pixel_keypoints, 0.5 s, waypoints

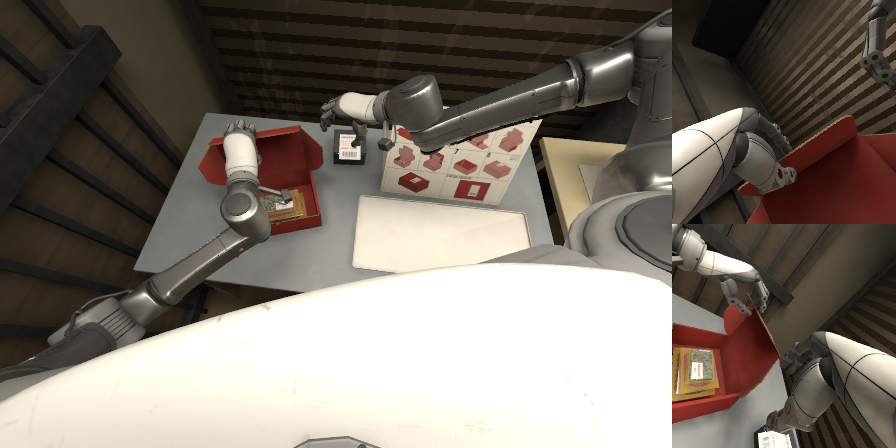R 11 -231 663, -22 22 95, -82 -56 -6, 69, tips 12 8 134, 25 93 135, 6 93 135, -12 94 131. L -214 -209 652, -16 -43 89, 12 88 45, 18, tips 16 -35 134, 25 -69 135, 7 -69 135, -11 -68 132. Base. Head -14 65. Camera 807, 0 -42 -91

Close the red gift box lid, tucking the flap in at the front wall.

R516320500516379500490352500t500500500i500500500m500499500r500501500 L369386408391407438387366437t498514500i500489500m500486500r500487500 B501500500
